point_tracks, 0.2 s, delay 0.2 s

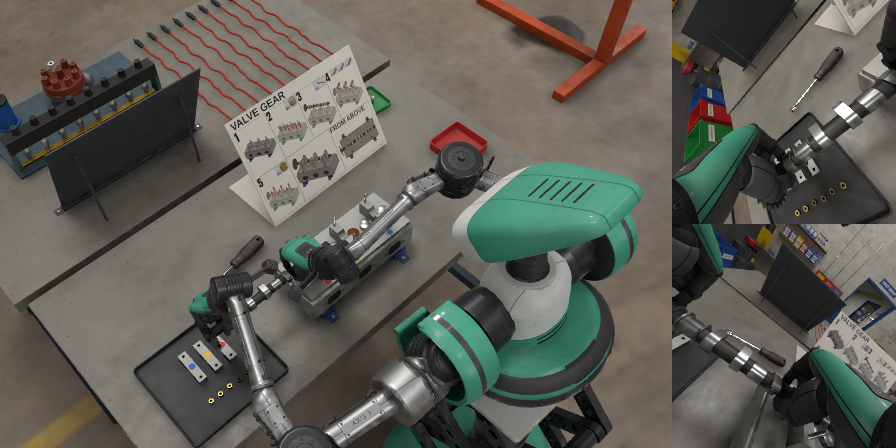R -95 108 1517, -12 48 87, -68 -68 28, 2, tips 15 35 124, 16 58 124, 7 45 63, -10 43 56, -22 41 51. L -237 216 1433, 6 78 62, 67 43 -61, 2, tips 16 -34 124, 17 -58 126, 7 -45 63, -10 -43 56, -22 -42 51. Base. Camera 1404, -2 -61 -80
0: (296.0, 247.6, 1.412)
1: (295.6, 275.1, 1.514)
2: (289.1, 268.2, 1.520)
3: (0.015, 0.035, 0.124)
4: (0.016, 0.058, 0.124)
5: (0.007, 0.045, 0.063)
6: (-0.010, 0.043, 0.056)
7: (-0.022, 0.041, 0.051)
10: (212.3, 284.3, 1.359)
11: (225.2, 328.6, 1.426)
12: (219.2, 323.0, 1.440)
13: (0.016, -0.034, 0.124)
14: (0.017, -0.058, 0.126)
15: (0.007, -0.045, 0.063)
16: (-0.010, -0.043, 0.056)
17: (-0.022, -0.042, 0.051)
base: (0.000, 0.000, 0.000)

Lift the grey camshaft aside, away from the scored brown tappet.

0: (296.9, 249.1, 1.414)
1: (296.1, 276.2, 1.516)
2: (290.1, 269.9, 1.521)
3: (0.018, 0.057, 0.115)
4: (0.020, 0.038, 0.115)
5: (0.006, 0.045, 0.063)
7: (-0.021, 0.040, 0.051)
10: (213.1, 285.2, 1.359)
11: (225.6, 328.9, 1.428)
12: (220.2, 323.9, 1.440)
13: (0.021, -0.063, 0.111)
14: (0.021, -0.027, 0.110)
16: (-0.010, -0.042, 0.056)
